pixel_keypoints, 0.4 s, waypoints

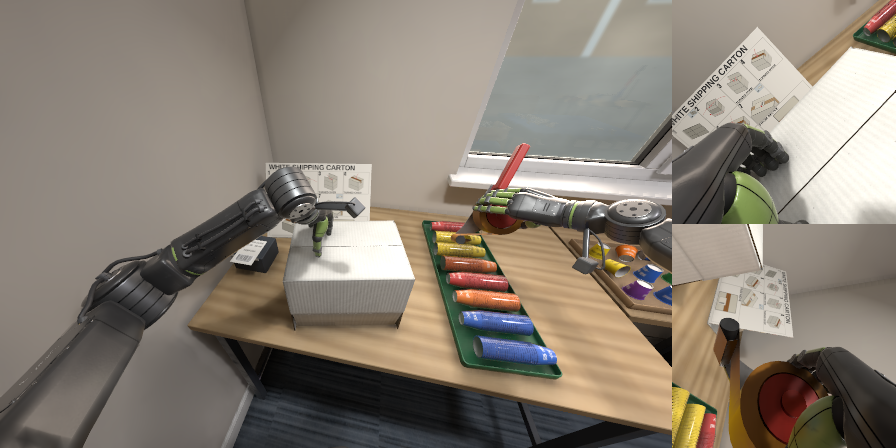R 444 -20 607, 4 9 100, -89 -44 8, 96, tips 15 -8 123, 22 112 121, 5 109 125, -12 105 122, -28 101 104. L -33 42 552, 0 78 63, -21 61 -76, 62, tips 15 -9 124, 21 -86 126, 4 -86 125, -13 -86 122, -28 -88 109. Base. Head -5 38. Camera 618, 0 -79 -61

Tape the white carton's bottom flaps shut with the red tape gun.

R686501420668490442627484424t495520501i497465507m499484501r502492501l500500500 L483468517481544515490515506t499498500i500501500m501501502r500500500l500502500 B500499500 E495500
